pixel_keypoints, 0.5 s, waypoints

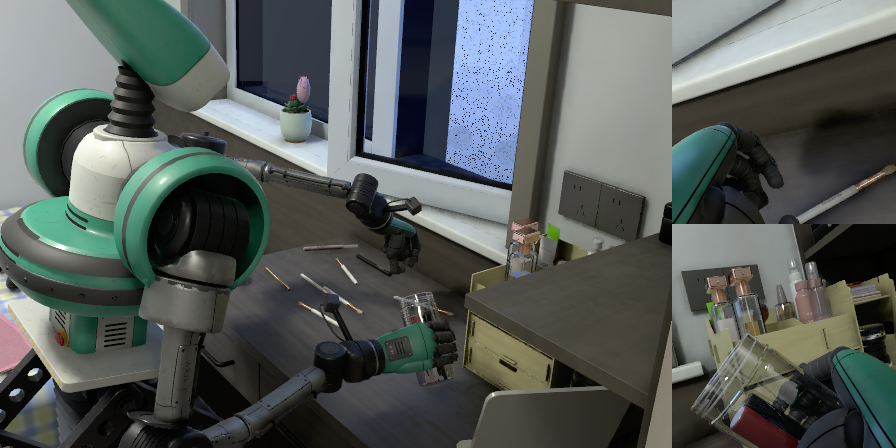R 169 195 1396, 51 10 86, 83 -34 -45, 28, tips 16 20 123, 21 67 124, 5 59 124, -12 64 121, -27 78 109. L 146 99 1679, 13 96 26, -55 29 -78, 13, tips 18 -27 106, 17 -67 108, 6 -43 74, -10 -40 65, -21 -38 59. Base. Camera 781, 3 -93 -37

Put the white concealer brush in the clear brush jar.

R566669500588670497604663502t500529494i499483496m500490496r500493498l500498500 L557521526563606522571596525t500501500i500500500m500500500r500500500l500499501 B500500500
